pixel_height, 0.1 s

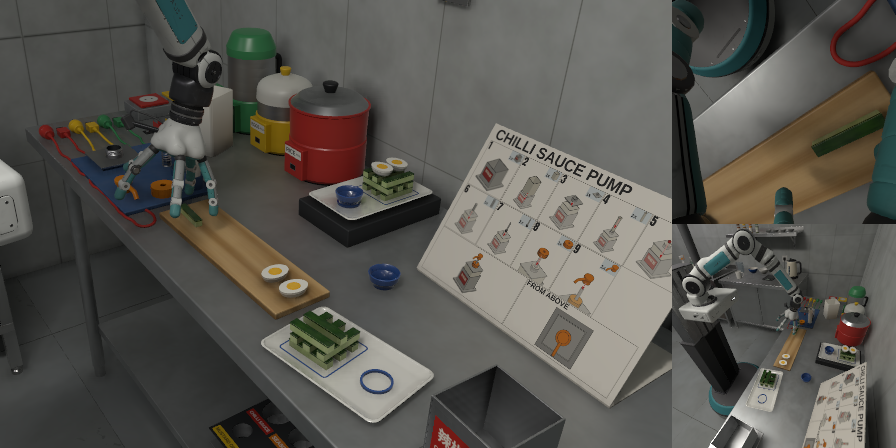R -289 581 1125, -24 95 -19, 78 31 55, 158, tips 0 -90 147, 112 -36 130, 53 73 147, -53 73 146, -112 -36 130. Camera 672, 3 48 87, 100 -5 0

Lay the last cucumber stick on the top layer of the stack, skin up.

R160195079501501500500t500500499i502499498m501501500r500500500l498500499
